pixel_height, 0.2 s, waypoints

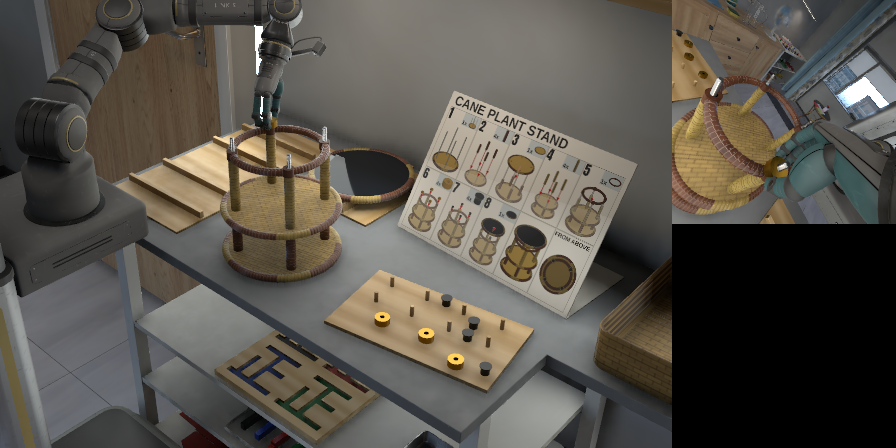R -123 761 1576, 0 100 0, -40 0 -92, 22, tips 12 20 104, 18 56 105, 4 54 105. Base. Camera 1005, 0 53 84, 100 -1 0

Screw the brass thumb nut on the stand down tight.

R269120244501450500502t500499500i500501500m500501500 B500500500
